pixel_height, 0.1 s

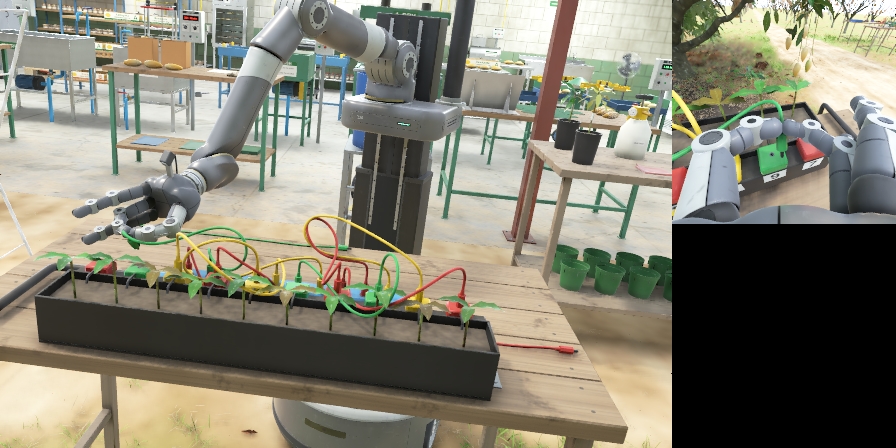R -345 407 977, -39 28 -88, -91 0 41, 0, tips 0 -14 158, 30 95 176, 0 7 160, -30 95 176. Base. Camera 572, 3 34 94, 100 -9 0

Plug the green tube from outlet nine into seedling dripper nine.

R126239155500501500500t500508495i500499500m500486491r500499500
